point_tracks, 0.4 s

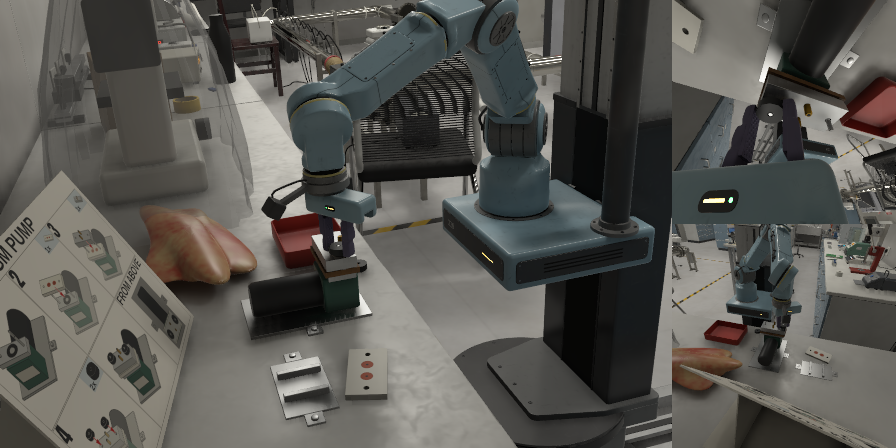R -7 28 1072, 8 91 40, -75 -20 63, 28. Camera 570, -8 -91 -40
0: (323.1, 166.6, 1.024)
1: (342.4, 245.4, 1.057)
2: (318.6, 238.4, 1.087)

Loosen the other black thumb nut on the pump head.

0: (321.0, 168.7, 1.013)
1: (335.0, 243.7, 1.062)
2: (321.9, 245.9, 1.059)
